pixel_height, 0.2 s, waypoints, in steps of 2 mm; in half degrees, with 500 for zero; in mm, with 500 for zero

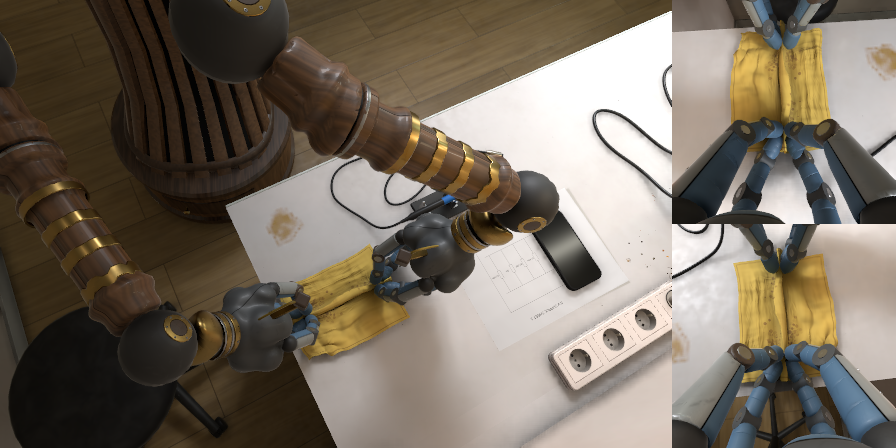R -19 726 80, 54 82 21, -29 41 -87, 7, tips 0 -14 179, 15 0 180, 2 12 179, -13 -2 178. L 128 726 144, -53 82 -22, -81 -41 42, 7, tips 0 14 179, 15 0 180, 2 -12 178, -13 2 178. Camera 1496, 5 94 33, 100 -6 0

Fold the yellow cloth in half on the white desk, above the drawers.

R299316384500500500493t500506499i493500499m498496500r504502501 L384281385500500500493t500494500i493500499m498504501r504498501
